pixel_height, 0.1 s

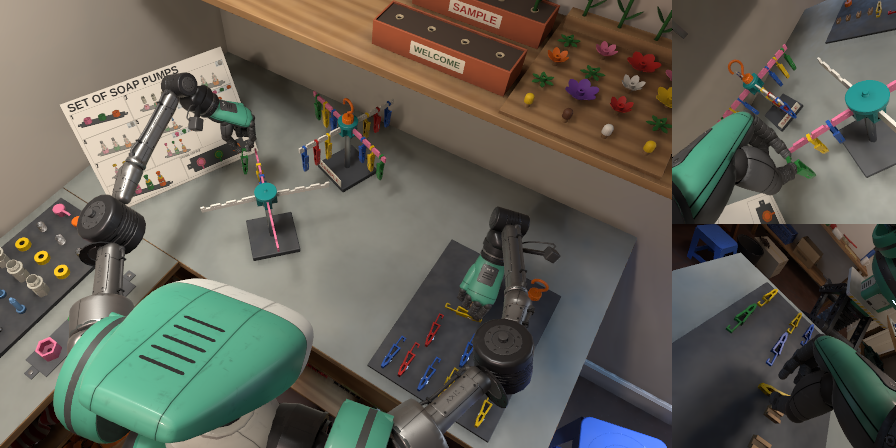R 315 1124 563, -1 100 0, -46 0 -89, 9, tips 15 30 124, 15 65 126, 7 44 74, -10 40 66, -21 39 59. L -227 980 920, 1 100 -5, -97 0 -26, 0, tips 16 -36 124, 16 -58 126, 6 -45 63, -10 -43 56, -22 -42 51. Base. Camera 1181, 0 82 58, 100 0 0

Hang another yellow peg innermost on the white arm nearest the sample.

R478310048499500499501t500501500i500500500m500500500r500500499l500500500 L245148195500500500499t501490497i502511496m500500500r500500500l500500500 B500500500
